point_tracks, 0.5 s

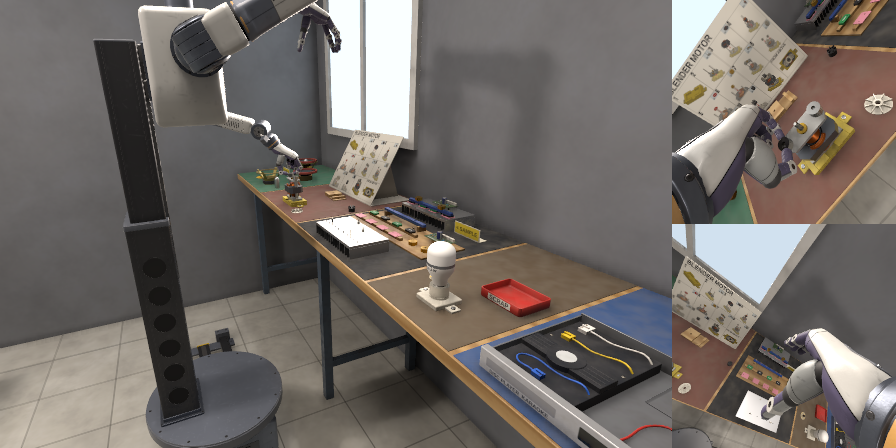R -58 -552 1240, 3 95 32, 91 -15 38, 96, tips 15 -12 123, 21 106 124, 4 106 125, -13 107 122, -28 104 102. L -193 -203 1666, 4 94 35, -100 6 -7, 7, tips 20 -31 107, 18 -63 109, 7 -45 63, -10 -43 56, -22 -42 51. Camera 1237, -3 -95 -31
0: (314.8, 4.4, 1.202)
1: (299.0, 47.0, 1.218)
2: (333.4, 47.6, 1.262)
3: (0.015, -0.012, 0.123)
4: (0.021, 0.106, 0.124)
5: (0.004, 0.106, 0.125)
6: (-0.013, 0.107, 0.122)
7: (-0.028, 0.104, 0.102)
10: (287.1, 146.4, 1.624)
11: (286.1, 175.1, 1.665)
12: (292.6, 174.8, 1.667)
13: (0.020, -0.031, 0.107)
14: (0.018, -0.063, 0.109)
15: (0.007, -0.045, 0.063)
16: (-0.010, -0.043, 0.056)
17: (-0.022, -0.042, 0.051)

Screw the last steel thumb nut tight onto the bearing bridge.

0: (314.6, 4.3, 1.201)
1: (298.8, 46.9, 1.217)
2: (333.3, 47.5, 1.261)
10: (286.7, 146.1, 1.624)
11: (286.9, 174.8, 1.666)
12: (291.6, 174.6, 1.665)
13: (0.016, -0.046, 0.098)
14: (0.022, -0.045, 0.099)
16: (-0.010, -0.042, 0.056)
17: (-0.021, -0.041, 0.052)
